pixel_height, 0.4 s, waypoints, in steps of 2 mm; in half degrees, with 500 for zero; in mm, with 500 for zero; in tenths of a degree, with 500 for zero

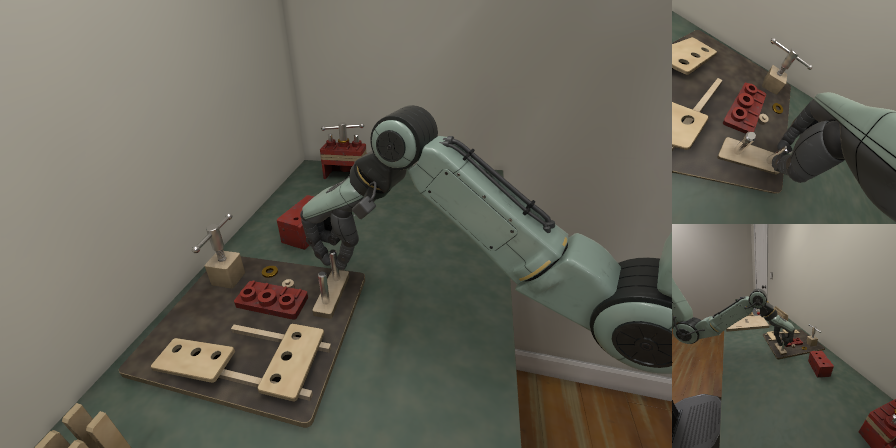R -41 411 525, 0 100 0, -85 0 53, 0, tips 20 43 148, 21 70 150, 8 52 87, -13 48 76. Base. Camera 1302, -5 54 84, 100 9 0

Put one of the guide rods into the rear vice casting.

R331247456t501513495i502487495m500500494r500500495 B500500500
